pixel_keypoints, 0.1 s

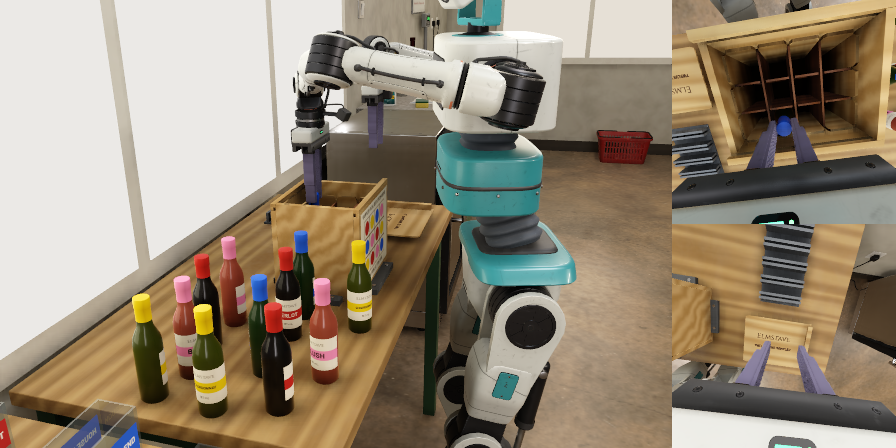R 114 -234 1759, 3 94 33, 31 -32 90, 50. L -52 -68 1462, 3 94 33, -30 33 -90, 26. Base. Camera 614, -3 -94 -34

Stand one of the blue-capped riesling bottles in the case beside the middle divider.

R538312500 L475382500473462497481452503 B500500500
